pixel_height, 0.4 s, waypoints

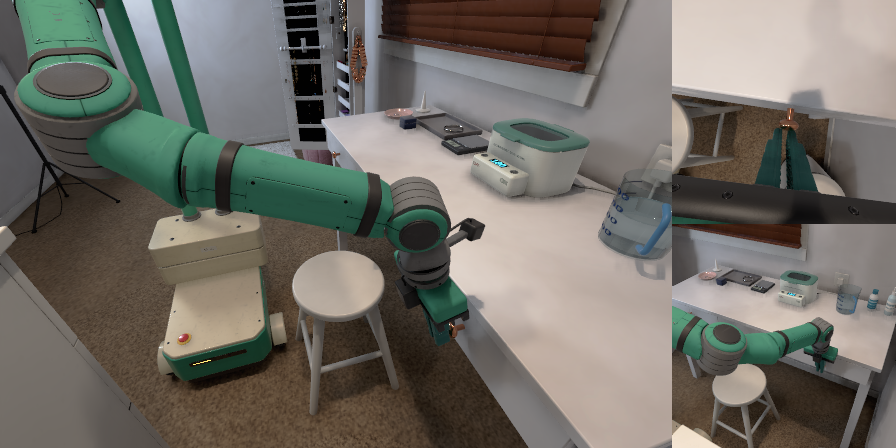R 155 476 340, 26 96 7, 27 0 -96, 7. Camera 505, -3 57 82, 100 5 0

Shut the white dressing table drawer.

R440331029500500499501
